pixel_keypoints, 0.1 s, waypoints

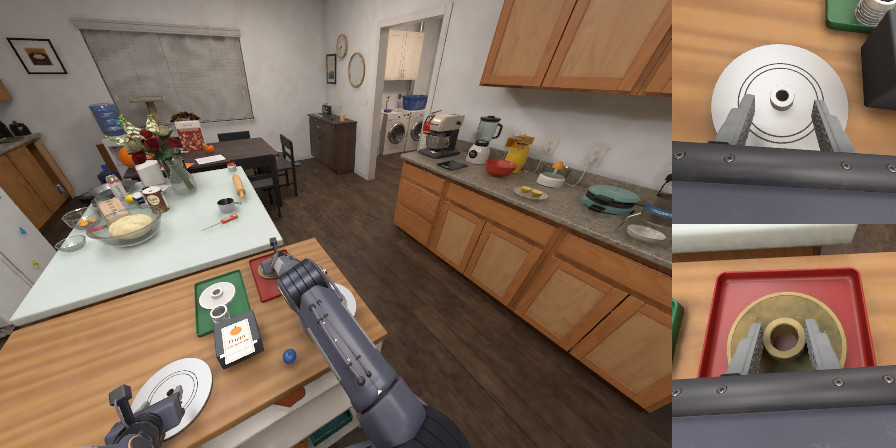R -271 172 991, -41 16 90, 85 -29 44, 41. L -411 416 549, -38 19 91, 87 -28 42, 56. Base. Camera 729, 0 -83 -56

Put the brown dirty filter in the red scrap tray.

R441558500426564494446552506 L313796506347739502313765507 B500501500
